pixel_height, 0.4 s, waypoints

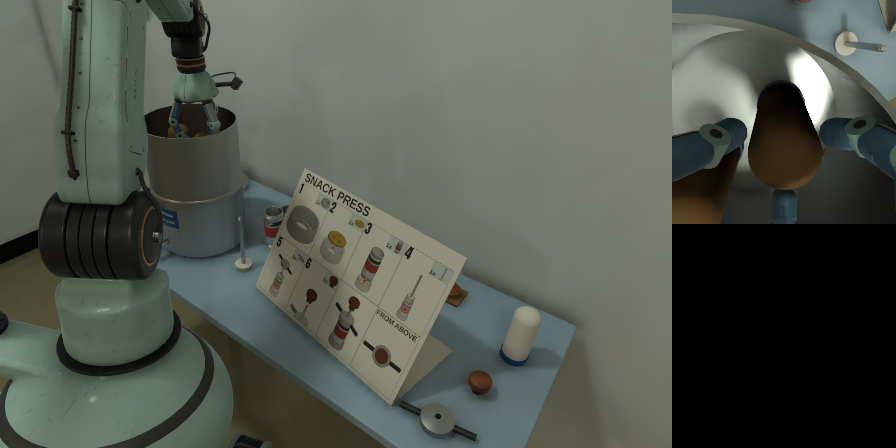R -288 431 980, 5 100 -3, -25 -2 -97, 54, tips 0 -35 146, 30 17 146, -31 18 146. Base. Camera 727, 2 56 83, 100 -4 0

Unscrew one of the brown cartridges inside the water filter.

R202134300505590501501t500500499i500501500m500500500 B500499500
